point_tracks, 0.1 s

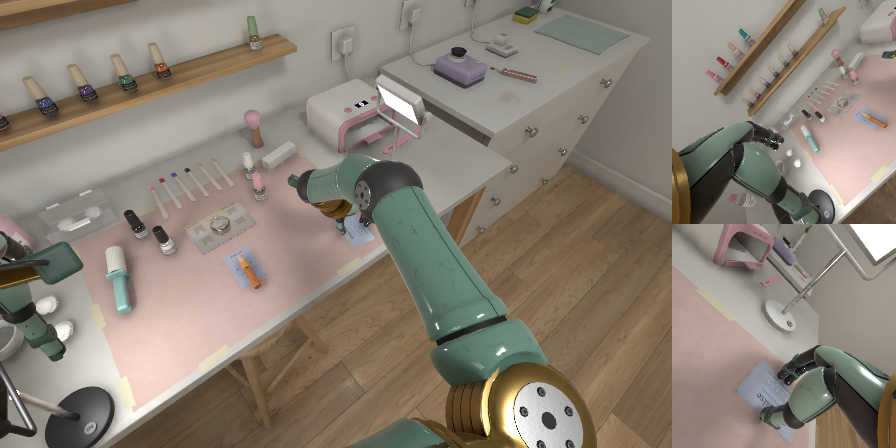R 38 2 747, -1 62 78, 86 -40 33, 39, tips 12 13 105, 18 64 105, 3 66 105. L -261 71 309, 0 64 77, 62 61 -50, 81, tips 13 10 103, 18 -89 104, 3 -89 105. Camera 591, 0 -63 -77
0: (356.0, 184.1, 0.653)
1: (340.9, 229.7, 0.737)
2: (364.2, 218.6, 0.757)
3: (0.012, 0.013, 0.105)
4: (0.018, 0.064, 0.105)
5: (0.003, 0.066, 0.105)
10: (-85.4, 215.0, 0.217)
11: (52.3, 348.5, 0.284)
12: (30.0, 265.5, 0.335)
13: (0.013, 0.010, 0.103)
14: (0.018, -0.089, 0.104)
15: (0.003, -0.089, 0.105)

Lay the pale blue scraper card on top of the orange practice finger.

0: (356.9, 180.7, 0.648)
1: (344.6, 225.7, 0.734)
2: (362.3, 217.3, 0.749)
3: (0.013, 0.017, 0.105)
4: (0.018, 0.063, 0.105)
5: (0.003, 0.064, 0.105)
10: (-81.9, 213.1, 0.217)
11: (54.7, 346.7, 0.285)
12: (32.1, 264.2, 0.335)
